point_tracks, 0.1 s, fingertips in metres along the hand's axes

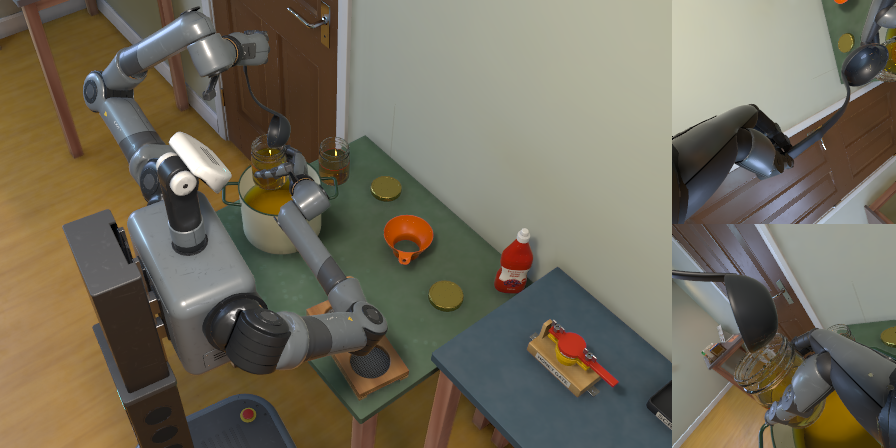R -168 -157 1995, -83 -13 54, 50 -61 61, 84, tips 12 -1 124, 28 99 125, 6 100 125, -17 99 121. L -205 -399 1767, -28 -40 87, -96 4 -29, 1, tips 16 -37 124, 24 -54 125, 6 -55 125, -13 -55 119. Base. Camera 1644, 1 -66 -75
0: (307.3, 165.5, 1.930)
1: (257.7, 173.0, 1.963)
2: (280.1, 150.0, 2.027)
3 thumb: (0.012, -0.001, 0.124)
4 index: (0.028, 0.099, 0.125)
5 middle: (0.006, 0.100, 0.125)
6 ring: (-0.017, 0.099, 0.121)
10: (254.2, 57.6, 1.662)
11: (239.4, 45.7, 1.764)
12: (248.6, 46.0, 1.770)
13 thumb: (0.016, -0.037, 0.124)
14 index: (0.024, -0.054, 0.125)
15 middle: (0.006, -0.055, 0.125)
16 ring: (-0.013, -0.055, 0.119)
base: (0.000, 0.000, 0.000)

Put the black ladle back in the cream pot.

0: (307.3, 166.9, 1.926)
1: (259.3, 172.6, 1.964)
2: (278.4, 152.8, 2.018)
3 thumb: (0.019, 0.045, 0.120)
4 index: (0.026, 0.073, 0.127)
5 middle: (0.006, 0.088, 0.125)
6 ring: (-0.017, 0.094, 0.122)
10: (276.4, 54.7, 1.666)
11: (257.7, 41.8, 1.763)
12: (266.2, 43.1, 1.771)
13 thumb: (0.022, -0.075, 0.104)
14 index: (0.022, -0.027, 0.110)
15 middle: (0.006, -0.049, 0.122)
16 ring: (-0.013, -0.048, 0.116)
